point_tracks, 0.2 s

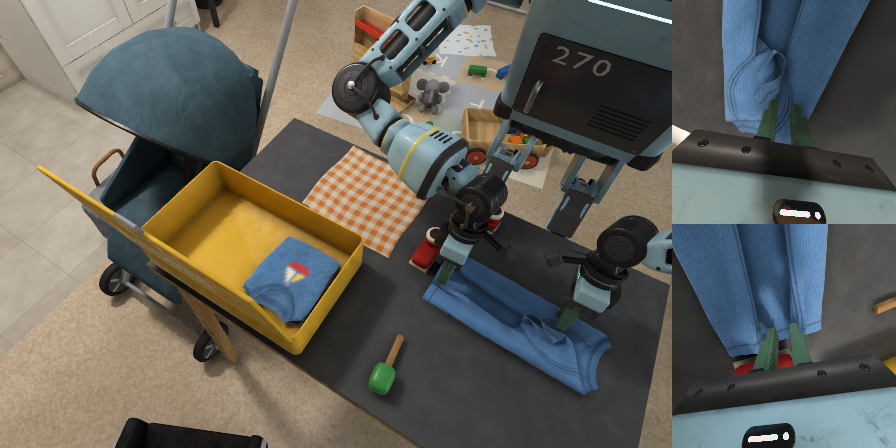R 227 105 875, -13 73 67, -51 53 -68, 18. L 440 184 811, -15 75 64, 51 -50 70, 18. Base. Camera 806, 0 -57 -82
0: (463.3, 232.5, 0.794)
1: (446.8, 268.0, 0.888)
2: (440.8, 279.1, 0.862)
10: (596.6, 276.5, 0.734)
11: (563.4, 311.5, 0.825)
12: (560.9, 324.6, 0.798)
base: (0.000, 0.000, 0.000)

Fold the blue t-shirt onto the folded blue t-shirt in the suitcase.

0: (464.3, 229.5, 0.790)
1: (449.2, 262.9, 0.887)
2: (442.9, 274.6, 0.864)
10: (598.6, 273.5, 0.731)
11: (566.2, 305.1, 0.827)
12: (563.0, 318.9, 0.802)
